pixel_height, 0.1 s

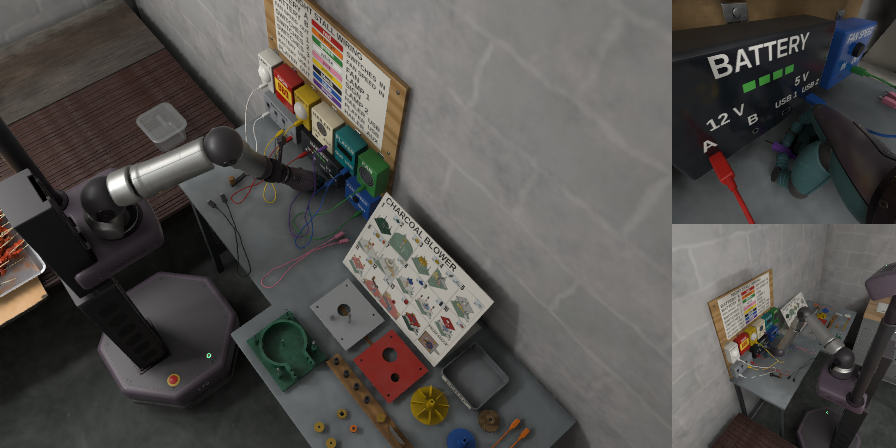R -54 1637 1122, 25 83 50, 92 -5 -38, 2, tips 18 34 106, 18 58 108, 6 44 74, -10 40 66, -22 39 60. Base. Camera 1634, 1 87 50, 100 -1 0

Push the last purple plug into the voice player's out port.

R312177000500500500499t499499499i500496500m500499500r500500500l500500500 B500500500
